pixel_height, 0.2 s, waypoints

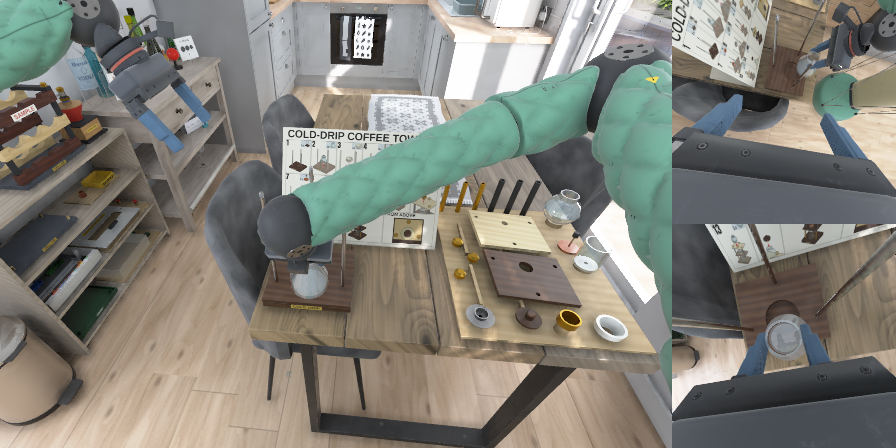R -55 495 456, 5 87 49, 100 0 -10, 45. L -264 268 567, 53 85 -6, -10 -1 -100, 110. Base. Camera 645, 0 66 75, 100 0 0

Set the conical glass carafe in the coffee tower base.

R307246146500500500495 L190127379500500500500 B500500500
